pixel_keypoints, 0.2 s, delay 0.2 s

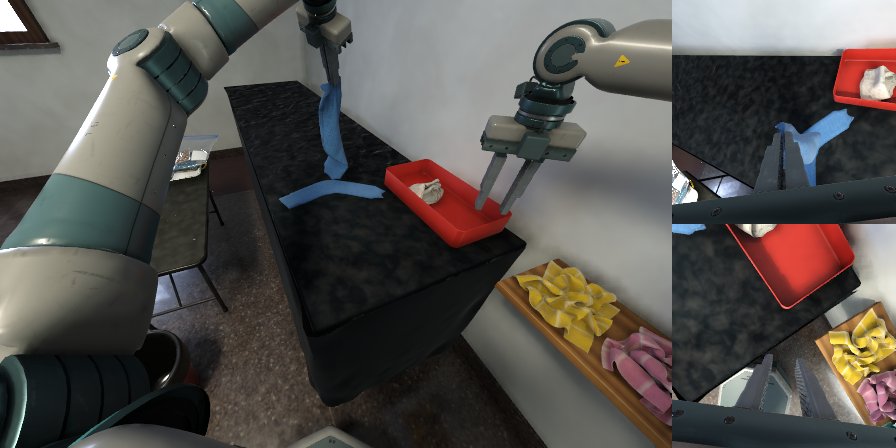R 324 -40 501, 0 75 66, 94 23 -26, 36. L -8 -406 674, 13 25 96, 72 64 -27, 4. Base. Head 23 41. Camera 529, 0 -75 -66

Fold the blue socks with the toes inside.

R683388500 L510209446519285448513274456 B500500500
